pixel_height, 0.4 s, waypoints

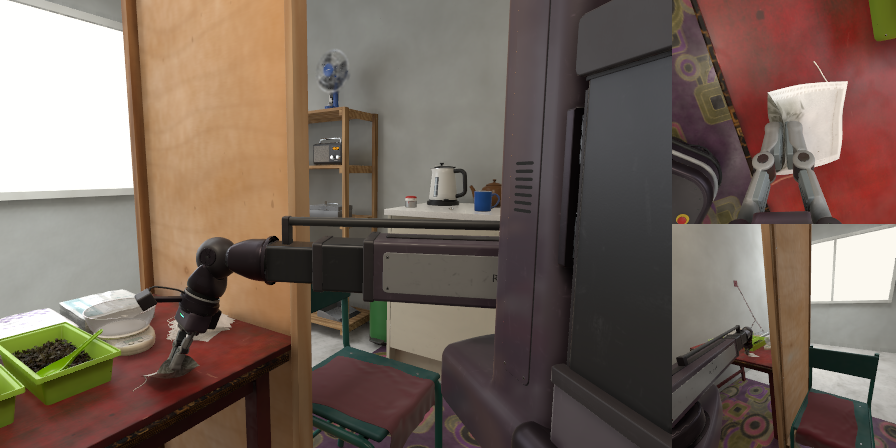R -284 324 665, -38 91 -14, -65 -16 74, 2. Camera 375, 0 12 99, 100 1 0

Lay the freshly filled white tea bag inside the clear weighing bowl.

R173334100500500500498
